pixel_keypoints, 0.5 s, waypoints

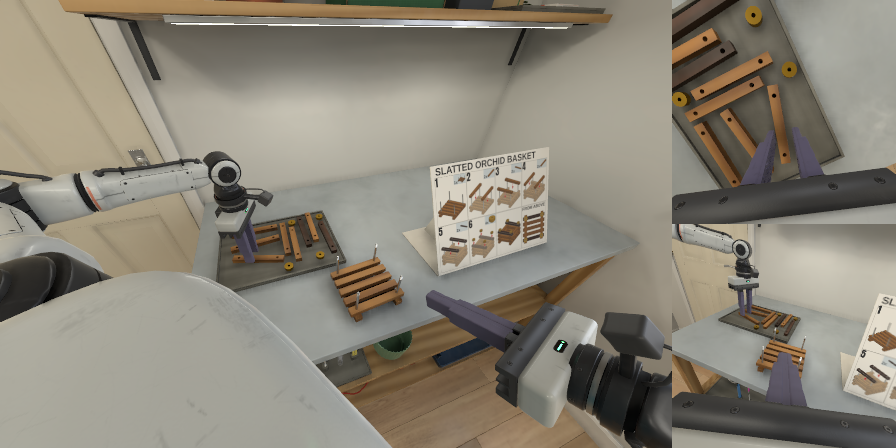R 167 128 374, -51 -16 84, 82 -37 43, 0. L -240 83 636, 0 77 64, 0 64 -77, 29. Base. Head 43 40. Camera 520, 0 -77 -64

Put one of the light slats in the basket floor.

R685678500 L410491508418549508423531507 B500500500
